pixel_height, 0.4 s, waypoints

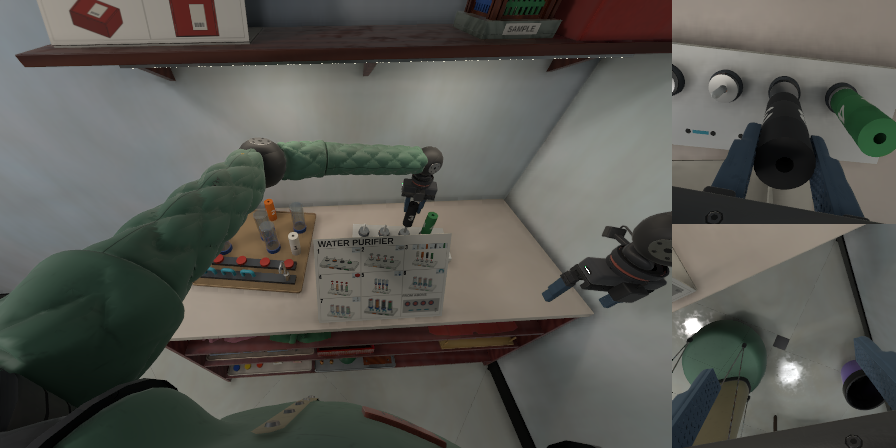R 533 503 234, 0 100 0, 99 0 -12, 110. L 284 625 648, 0 100 0, 98 0 -19, 38. Base. Head 7 47. Camera 818, 0 74 68, 100 1 0

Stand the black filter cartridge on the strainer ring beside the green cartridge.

R577297316500500500500 L411210184500500500487 B500500500
